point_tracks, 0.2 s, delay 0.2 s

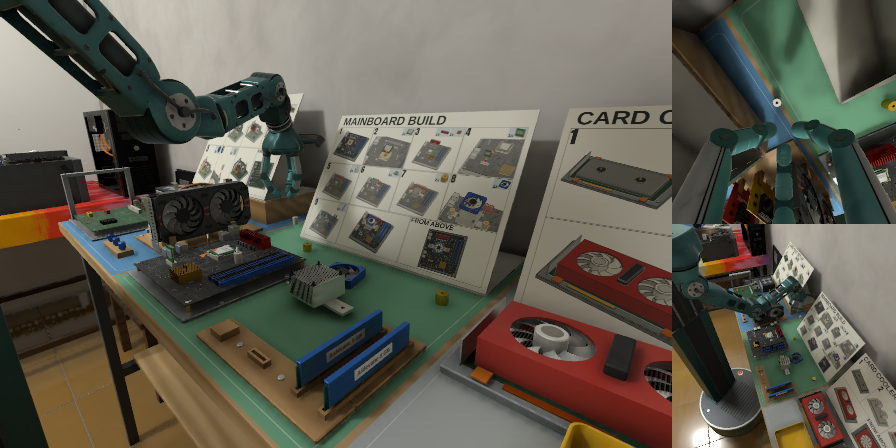R -125 -80 865, 1 96 28, -25 27 -93, 21, tips 0 -19 152, 17 10 152, -16 9 152. Base. Camera 1060, -2 -96 -29
0: (281.9, 141.0, 0.832)
1: (287.7, 189.2, 0.885)
2: (281.3, 192.3, 0.846)
3: (0.000, -0.019, 0.152)
4: (0.017, 0.010, 0.152)
5: (-0.016, 0.009, 0.152)
base: (0.000, 0.000, 0.000)

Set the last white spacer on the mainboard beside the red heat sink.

0: (290.9, 155.1, 0.856)
1: (296.4, 201.1, 0.909)
2: (290.6, 204.8, 0.871)
3: (0.000, -0.018, 0.152)
4: (0.016, 0.010, 0.152)
5: (-0.016, 0.010, 0.152)
